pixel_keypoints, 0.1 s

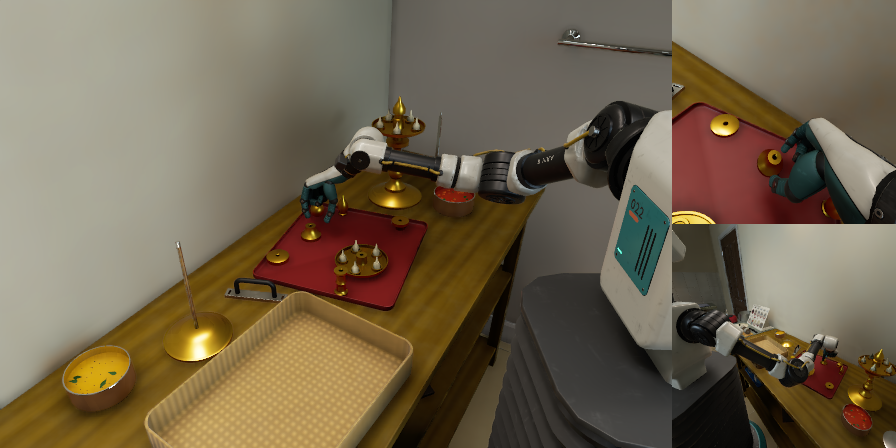R -47 -21 1264, -10 93 35, -90 -23 36, 23, tips 15 20 124, 15 73 125, 7 44 74, -10 40 66, -21 39 60. Base. Camera 728, -2 -84 -54

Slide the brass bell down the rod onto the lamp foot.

R483418509486490505469483508t500500500i500500500m500500500r500500500l500500500 B500500500
